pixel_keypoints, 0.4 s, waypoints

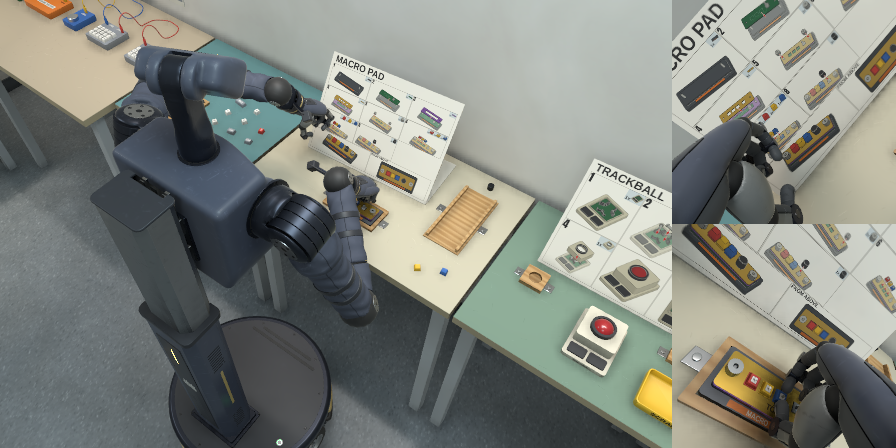R 62 -55 1595, 1 62 78, 64 -61 47, 3, tips 18 33 107, 18 58 108, 7 45 63, -10 43 56, -22 42 51. L -56 -262 1643, 1 62 78, -80 48 -37, 17, tips 17 -24 106, 17 -69 107, 6 -43 74, -10 -40 66, -21 -39 59. Base. Camera 1236, -1 -62 -78

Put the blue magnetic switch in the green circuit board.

R522427502519473503522469501t501510495i502489494m500500500r500500500l500500500 L478316500t500500501i500500500m500499499r500500500l500500500 B500500500
